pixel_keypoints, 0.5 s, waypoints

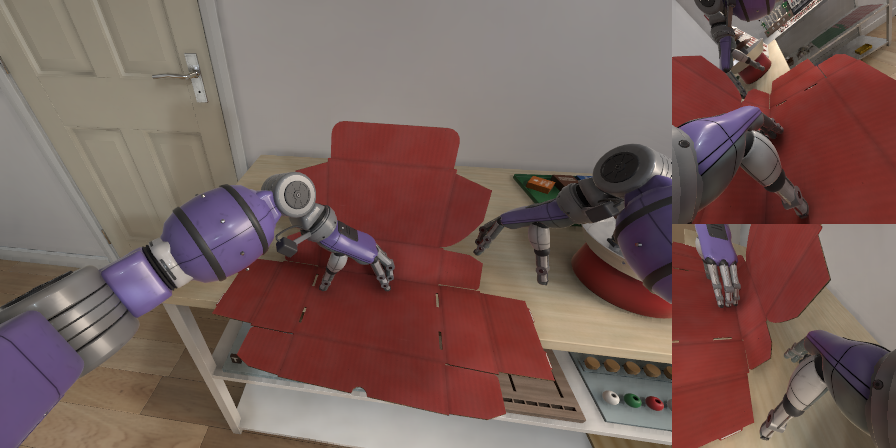R 323 71 548, -3 89 45, -59 -38 71, 96, tips 15 -12 123, 21 104 125, 4 107 125, -12 107 122. L 37 115 556, 3 80 60, -100 4 0, 96, tips 15 13 123, 21 -106 124, 4 -105 125, -12 -106 122. Base. Camera 1198, 0 -80 -59

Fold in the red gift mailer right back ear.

R686501422700621423635568435t500500500i500502500m500500500r500500499 L519523516489596511546593513t500496501i500500500m499497501r499499499 B500500500
